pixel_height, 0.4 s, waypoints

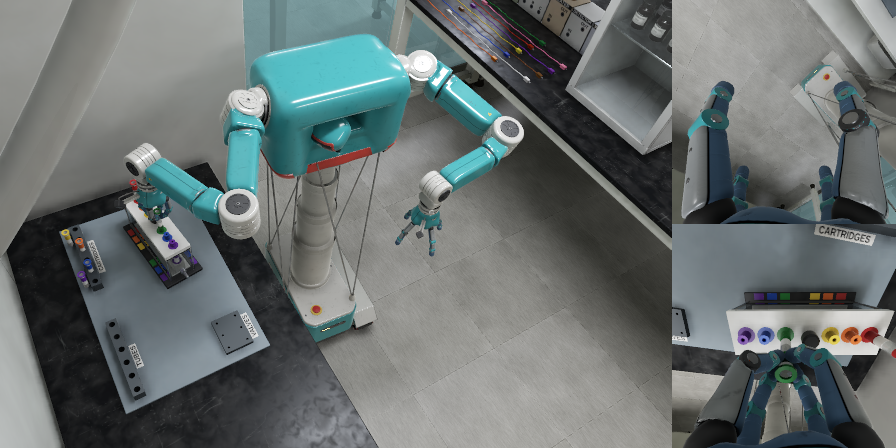R -379 1264 981, 1 100 0, 10 -1 99, 7, tips 0 -8 123, 11 0 122, 0 12 123, -10 0 123. L 373 1331 1014, 0 100 0, -90 0 -44, 126, tips 0 73 123, 73 0 123, 0 -73 123, -73 0 123. Base. Camera 1483, 7 79 61, 100 -9 0

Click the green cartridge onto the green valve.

R157215212500500500493t500522485i472500478m500469477r530500476 L418233152 B500500500
